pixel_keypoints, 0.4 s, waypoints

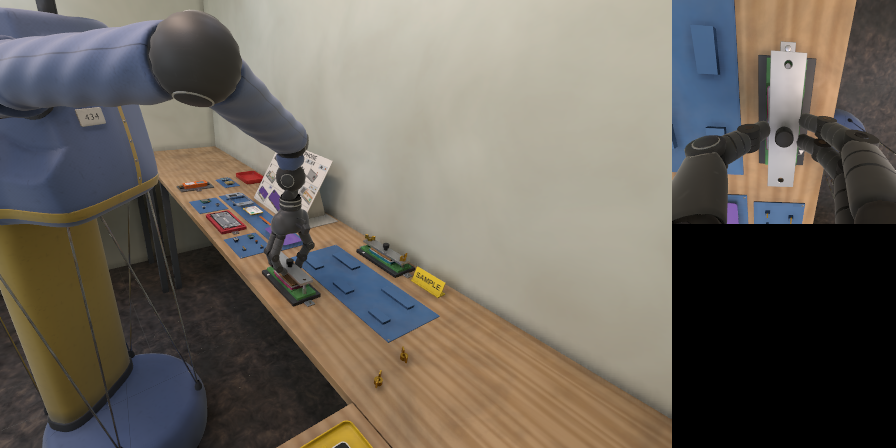R -134 117 1071, -6 91 41, -81 19 -55, 34, tips 0 -29 176, 15 28 178, -15 28 178. Base. Camera 1422, 5 -91 -41

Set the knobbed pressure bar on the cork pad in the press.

R454511507460564503447569510t500519494i500485496m500485496 B500500500
